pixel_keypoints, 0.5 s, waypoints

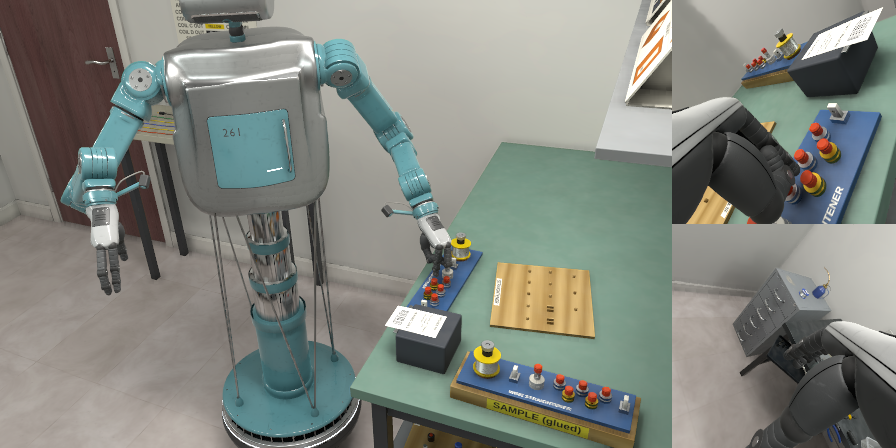R -442 96 1306, 7 87 49, 11 48 -87, 96, tips 15 -12 123, 21 106 124, 4 106 125. L 246 116 1575, 7 94 34, -47 -27 84, 0, tips 21 -44 80, 17 -48 124, 6 -44 74. Base. Camera 1778, -7 -87 -49

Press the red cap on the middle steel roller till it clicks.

R269492500 L604508485602575485607579485t501500500i500499500m500500500 B500500500
